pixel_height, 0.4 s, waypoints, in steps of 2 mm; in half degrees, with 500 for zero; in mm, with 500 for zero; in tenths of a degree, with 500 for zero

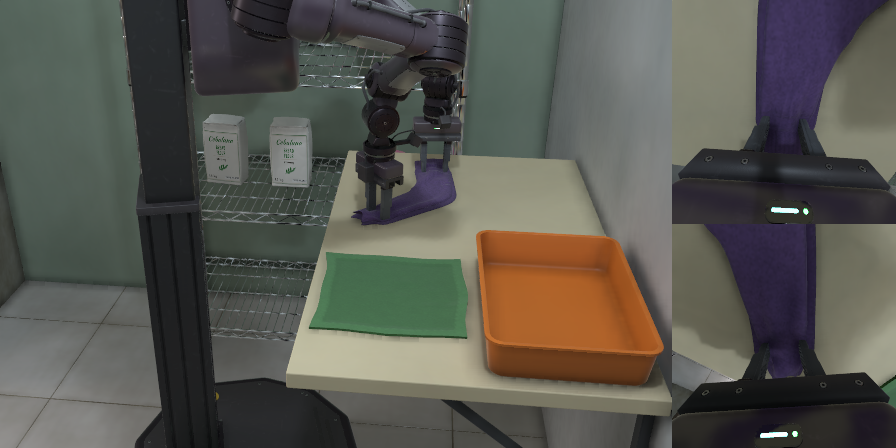R 90 734 1515, 0 100 0, 54 0 -84, 42. L 239 734 1753, 0 100 0, -100 0 1, 41. Base. Camera 1531, 0 45 89, 100 0 0

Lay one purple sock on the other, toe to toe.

R377204403500501500508 L433162403500501501505 B501500500
